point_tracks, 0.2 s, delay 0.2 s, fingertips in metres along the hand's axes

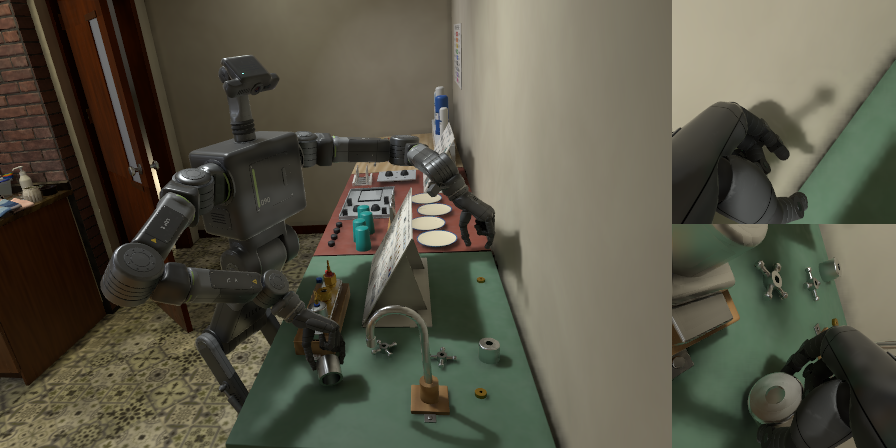R -20 325 1100, 18 98 -4, 97 -17 15, 31, tips 15 15 124, 15 78 125, 6 44 63, -10 41 57, -22 41 51. L 381 51 1251, 11 93 36, -84 -11 54, 21, tips 15 -22 124, 15 -72 125, 6 -43 75, -10 -40 66, -21 -39 60. Base. Camera 747, -11 -92 -36
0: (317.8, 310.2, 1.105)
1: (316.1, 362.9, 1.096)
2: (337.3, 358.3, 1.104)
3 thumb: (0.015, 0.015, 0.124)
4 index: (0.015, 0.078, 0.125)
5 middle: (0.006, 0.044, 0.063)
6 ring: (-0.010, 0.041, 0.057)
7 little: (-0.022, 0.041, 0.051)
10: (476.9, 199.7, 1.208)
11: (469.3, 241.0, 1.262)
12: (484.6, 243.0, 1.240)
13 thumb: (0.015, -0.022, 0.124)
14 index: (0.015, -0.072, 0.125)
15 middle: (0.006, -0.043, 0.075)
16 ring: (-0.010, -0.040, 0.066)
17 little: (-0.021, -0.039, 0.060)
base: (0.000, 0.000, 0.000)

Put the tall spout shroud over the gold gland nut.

0: (320.6, 313.4, 1.054)
1: (319.0, 359.0, 1.093)
2: (334.1, 355.7, 1.099)
3 thumb: (0.016, 0.039, 0.120)
4 index: (0.017, 0.054, 0.120)
5 middle: (0.006, 0.045, 0.062)
6 ring: (-0.010, 0.042, 0.057)
7 little: (-0.022, 0.042, 0.051)
10: (477.0, 199.8, 1.208)
11: (469.4, 241.1, 1.262)
12: (484.7, 243.1, 1.240)
15 middle: (0.006, -0.044, 0.075)
